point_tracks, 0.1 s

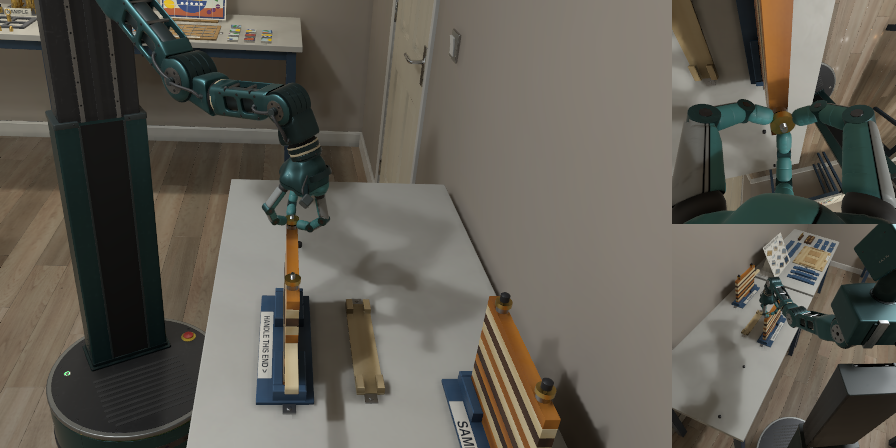R -91 -2 1270, -28 77 57, -86 -47 21, 24, tips 0 -22 136, 17 10 136, -17 10 137. Base. Camera 864, 6 -86 -50
0: (304.5, 172.3, 1.201)
1: (298.4, 227.2, 1.265)
2: (279.6, 216.6, 1.274)
3: (0.000, -0.022, 0.136)
4: (0.017, 0.010, 0.136)
5: (-0.017, 0.010, 0.137)
base: (0.000, 0.000, 0.000)

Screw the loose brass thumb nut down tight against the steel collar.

0: (305.5, 171.5, 1.205)
1: (299.5, 226.9, 1.267)
2: (278.0, 217.8, 1.270)
3: (0.000, -0.024, 0.136)
4: (0.018, 0.011, 0.136)
5: (-0.018, 0.011, 0.137)
